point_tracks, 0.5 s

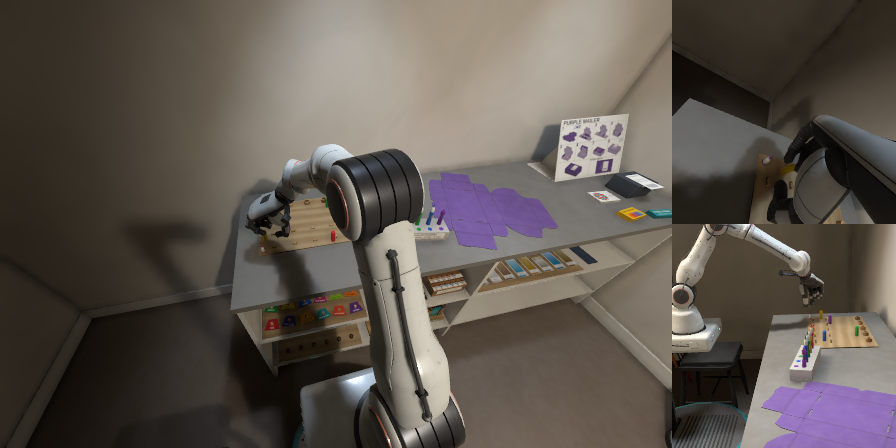R -231 41 873, 3 66 75, -99 -10 12, 18, tips 24 38 155, 24 94 157, 9 61 105, -14 57 94, -31 56 85. Base. Camera 1519, 0 -72 -69
0: (262.2, 211.1, 0.782)
1: (275.7, 234.9, 0.870)
2: (265.7, 233.8, 0.875)
3: (0.024, 0.038, 0.155)
4: (0.024, 0.094, 0.157)
5: (0.009, 0.061, 0.105)
6: (-0.014, 0.057, 0.094)
7: (-0.031, 0.056, 0.085)
base: (0.000, 0.000, 0.000)

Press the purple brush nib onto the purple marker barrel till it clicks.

0: (249.8, 217.8, 0.793)
1: (264.1, 240.4, 0.882)
2: (254.1, 239.6, 0.885)
3: (0.024, 0.039, 0.154)
4: (0.024, 0.094, 0.156)
7: (-0.030, 0.056, 0.085)
